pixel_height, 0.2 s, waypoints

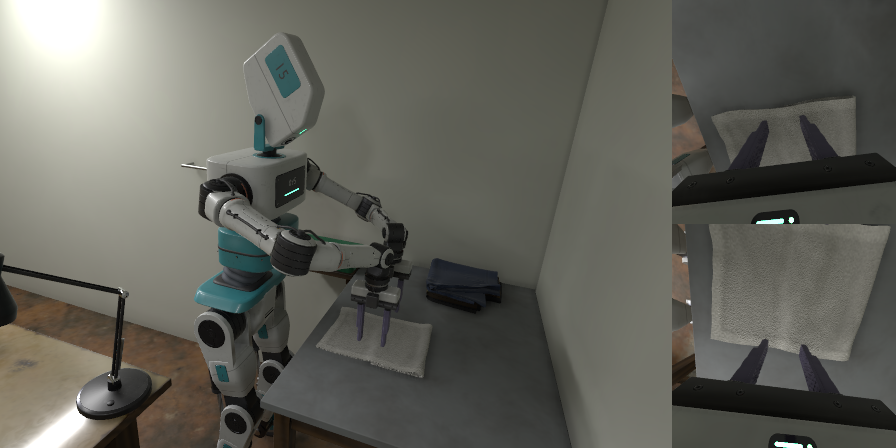R 146 684 1001, 1 100 -1, 94 -1 -34, 58. L 213 686 1194, 1 100 0, 94 -1 -35, 58. Base. Camera 751, 2 32 95, 100 -6 0

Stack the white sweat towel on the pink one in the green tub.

R370347035500500501503 L385313034500499501503 B500500500
